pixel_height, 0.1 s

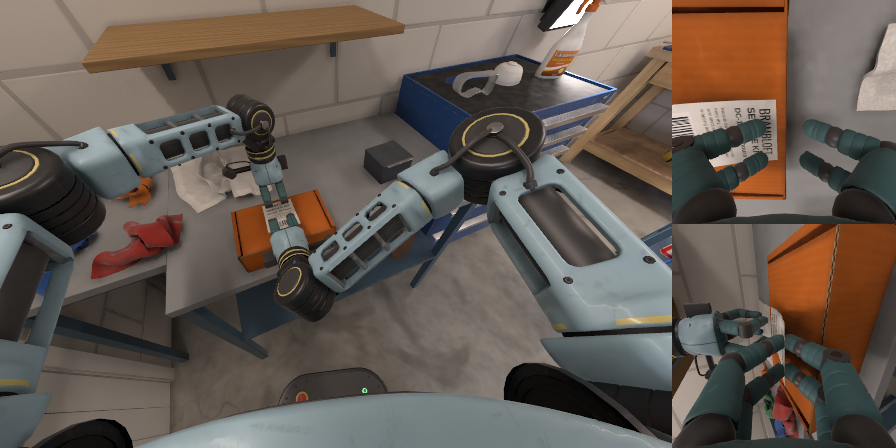R -118 412 309, -33 42 84, 16 91 -39, 0, tips 19 -5 130, 19 5 130, -19 5 130, -19 -5 130. L -162 433 418, 0 100 -1, -36 1 93, 31, tips 19 24 109, 19 -23 109, -19 -23 109, -19 23 109. Base. Head -6 52. Camera 515, 0 79 61, 100 0 0

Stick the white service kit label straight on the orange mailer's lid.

R283227101500500500500t500518489i500472481m500473482r500526482 L276203064501500500500t500500500i500499501m500500500r500500500 B500500500 E500500
